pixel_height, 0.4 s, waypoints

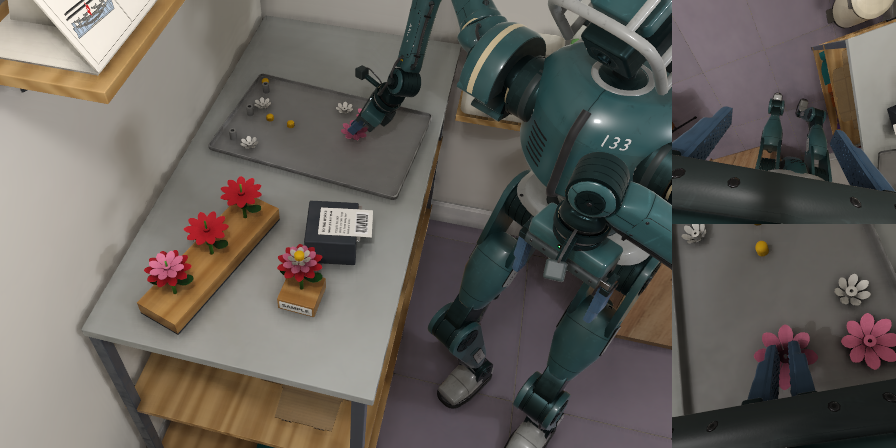R 43 1141 1289, -51 83 23, 40 0 92, 12. L 307 797 561, 0 100 0, -69 0 73, 110. Base. Camera 1197, 0 76 65, 100 0 0

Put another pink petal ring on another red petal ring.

R326124134500503500488 L554286400 B500500500
